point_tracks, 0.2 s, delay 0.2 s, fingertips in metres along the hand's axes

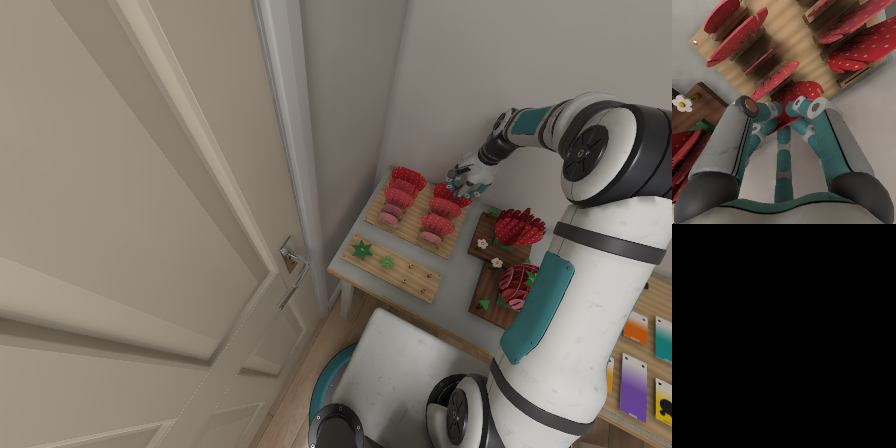R 373 -107 866, -12 43 89, 49 -76 44, 19, tips 0 -18 146, 17 -6 146, 10 14 147, -10 14 147, -16 -6 147. Base. Camera 831, 0 -50 -87
0: (480.3, 163.2, 0.759)
1: (455.6, 192.3, 0.858)
2: (459.5, 183.3, 0.874)
3 thumb: (0.000, -0.018, 0.146)
4 index: (0.017, -0.006, 0.146)
5 middle: (0.010, 0.014, 0.147)
6 ring: (-0.010, 0.014, 0.147)
7 little: (-0.016, -0.006, 0.147)
base: (0.000, 0.000, 0.000)

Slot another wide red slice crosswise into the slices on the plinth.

0: (480.3, 163.2, 0.759)
1: (456.2, 190.8, 0.860)
2: (458.8, 184.7, 0.872)
3 thumb: (0.000, -0.012, 0.146)
4 index: (0.010, -0.003, 0.147)
5 middle: (0.006, 0.007, 0.147)
6 ring: (-0.007, 0.009, 0.147)
7 little: (-0.009, -0.003, 0.147)
